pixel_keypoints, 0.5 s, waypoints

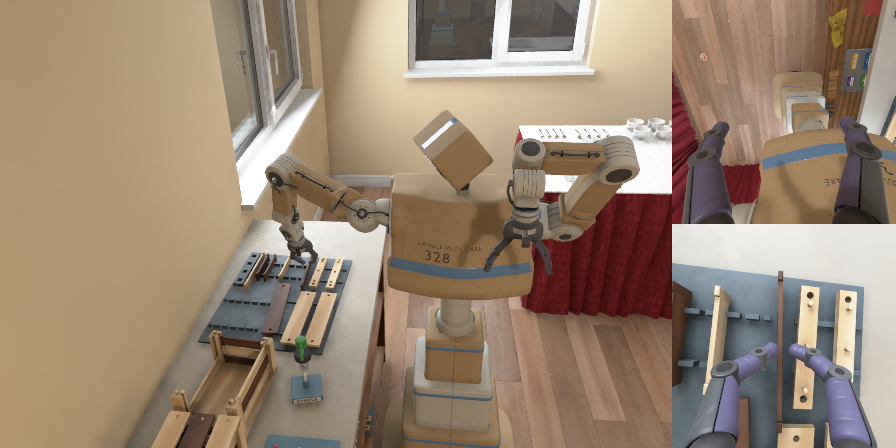R -111 143 2143, 19 57 80, 98 -2 -21, 12, tips 0 -15 146, 0 14 146. L 456 110 1409, 6 86 51, -99 -3 17, 126, tips 0 75 146, 0 -74 147. Base. Camera 1271, -6 -86 -50

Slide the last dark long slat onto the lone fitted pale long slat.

R463541508465565509476565508t500500500i500501500 L685503500
